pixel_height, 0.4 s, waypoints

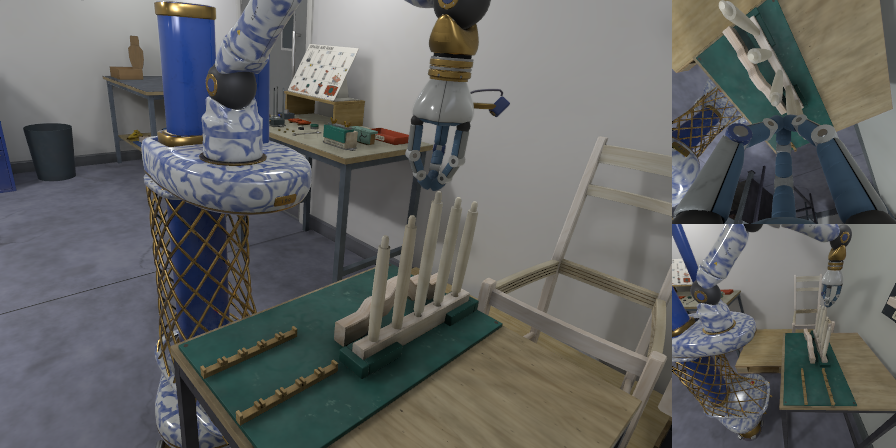R 163 190 650, -1 100 0, -33 -1 -95, 0, tips 0 -8 147, 6 2 148, -6 3 148. Base. Camera 493, 3 39 92, 100 -7 0

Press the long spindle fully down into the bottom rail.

R439187286500500500500t500511494i485493491m514492491 B500500500
